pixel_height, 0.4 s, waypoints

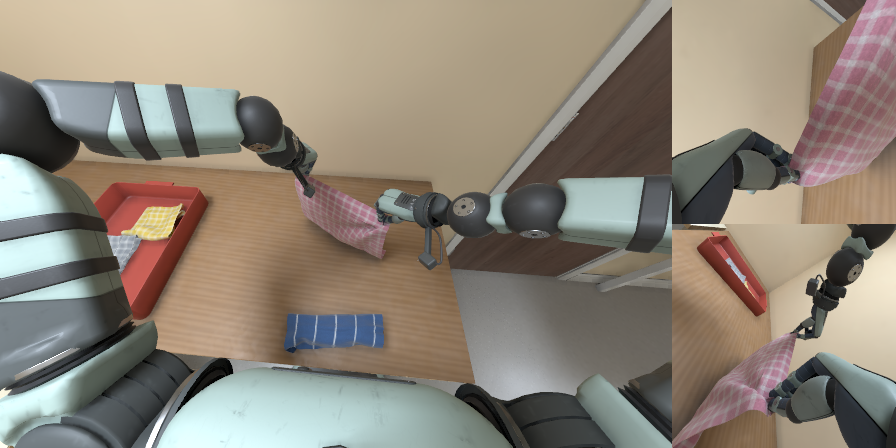R 106 415 305, -11 94 32, -79 -27 55, 0, tips 10 31 105, 16 39 104, 4 41 106, -8 36 47. L -91 400 433, -31 93 21, -55 0 -84, 0, tips 14 -37 105, 23 -41 105, 5 -39 105, -8 -36 47. Base. Head 5 55. Camera 638, 0 82 57, 100 0 0

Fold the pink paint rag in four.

R375231198491500505500t505523490i500490496m501489494r500500500 L295186212500500500500t501478490i494511495m499510494r500501500
